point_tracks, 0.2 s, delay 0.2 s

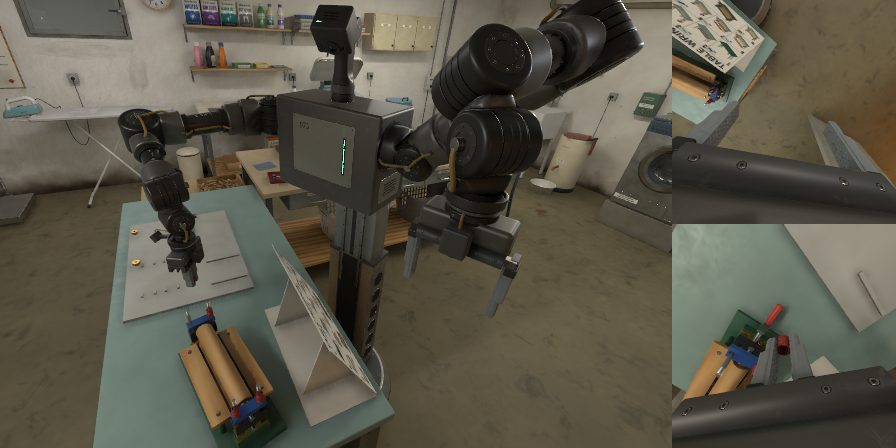R -417 162 948, -4 85 53, 6 -52 85, 16. L 161 89 467, -5 85 52, 79 35 -51, 110. Base. Camera 1668, 5 -85 -52
0: (182.6, 245.2, 0.885)
1: (188.2, 283.2, 0.933)
2: (193.6, 274.9, 0.963)
10: (469.6, 212.0, 0.405)
11: (495.0, 307.1, 0.434)
12: (406.9, 266.3, 0.500)
base: (0.000, 0.000, 0.000)

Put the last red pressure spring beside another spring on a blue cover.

0: (186.9, 255.6, 0.803)
1: (194.3, 295.5, 0.855)
2: (196.7, 288.4, 0.877)
10: (469.9, 212.6, 0.405)
11: (495.0, 307.6, 0.435)
12: (407.0, 266.6, 0.501)
